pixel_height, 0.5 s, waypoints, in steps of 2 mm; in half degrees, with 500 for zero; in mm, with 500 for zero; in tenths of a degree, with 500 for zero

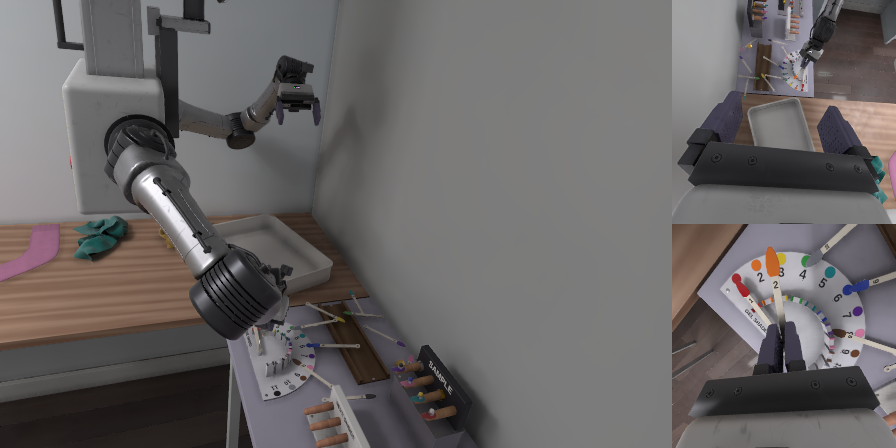R -64 725 869, 7 91 41, 98 0 -18, 7. L -60 308 1252, 26 60 -76, -95 4 -30, 94. Base. Camera 1614, 6 45 89, 99 -14 0

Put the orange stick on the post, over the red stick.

R262323437500479500493 L298117653
